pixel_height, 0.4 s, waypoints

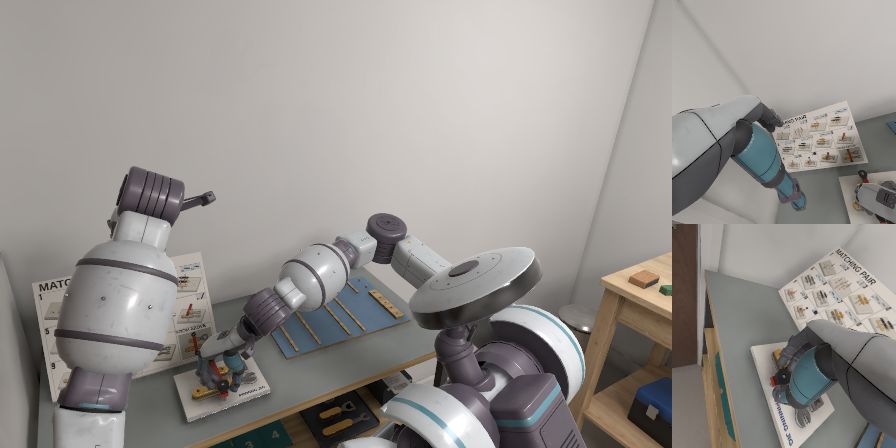R -250 806 857, 0 100 2, -96 0 27, 36, tips 21 30 153, 33 85 154, 9 86 155. L -367 435 793, -11 97 23, 71 24 -67, 119, tips 22 14 152, 30 -130 154, 6 -130 154. Base. Camera 884, 1 40 92, 100 -3 0

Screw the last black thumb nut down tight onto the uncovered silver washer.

R222381077498425500499t500499500i500500500m500501500 L143258449500500500500 B500500500
